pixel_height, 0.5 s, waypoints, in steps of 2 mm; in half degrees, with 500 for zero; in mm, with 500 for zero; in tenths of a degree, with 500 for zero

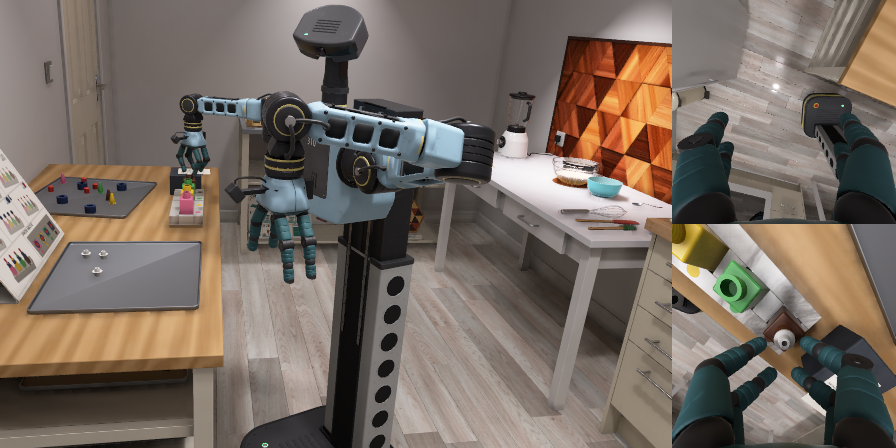R -456 522 1945, 0 100 0, -83 0 55, 34, tips 18 -25 131, 19 25 131, -19 16 129, -19 -16 129. L -62 358 842, 0 100 0, -52 0 85, 112, tips 19 66 131, 19 -66 131, -19 -66 131, -19 66 131. Base. Camera 1482, 2 33 94, 100 -7 0

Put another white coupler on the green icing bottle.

R178169492500512500508t500496501i500504500m500512503r500488503 L280256562500500500500
